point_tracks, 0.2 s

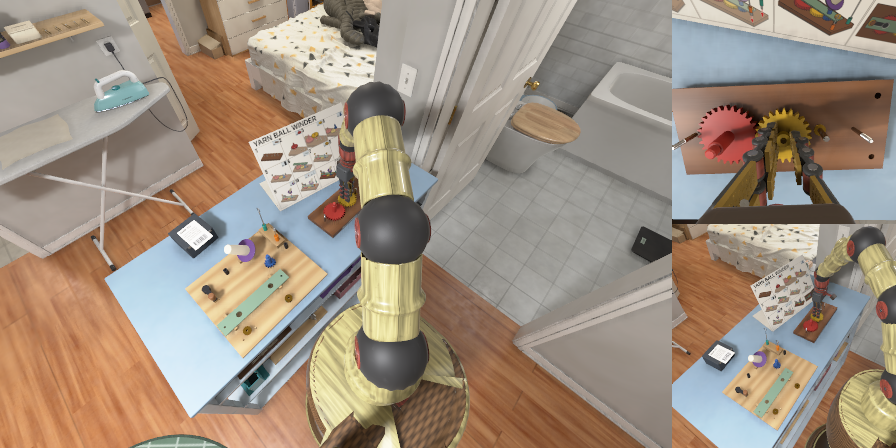R 47 -120 1164, -1 57 82, 67 -61 42, 15. Base. Camera 967, 0 -56 -83
0: (347.7, 172.6, 1.065)
1: (343.6, 196.1, 1.157)
2: (349.3, 191.1, 1.172)
base: (0.000, 0.000, 0.000)

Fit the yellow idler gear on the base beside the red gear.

0: (347.6, 173.6, 1.069)
1: (344.1, 196.5, 1.162)
2: (348.7, 192.4, 1.174)
